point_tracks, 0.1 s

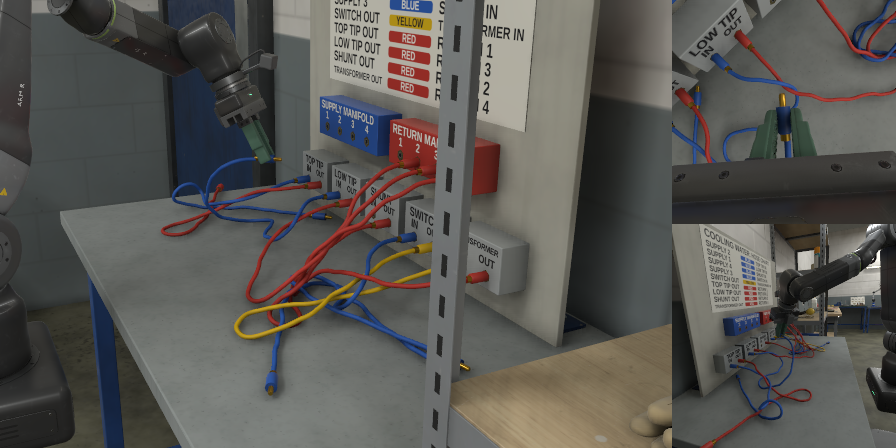R -127 -125 1389, 43 88 19, -21 30 -93, 13. Base. Camera 498, 1 -95 -31
0: (234.1, 92.6, 1.367)
1: (267.2, 151.7, 1.405)
2: (261.6, 155.7, 1.374)
base: (0.000, 0.000, 0.000)

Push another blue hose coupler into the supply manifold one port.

0: (241.9, 76.7, 1.381)
1: (272.9, 134.1, 1.431)
2: (273.4, 136.4, 1.412)
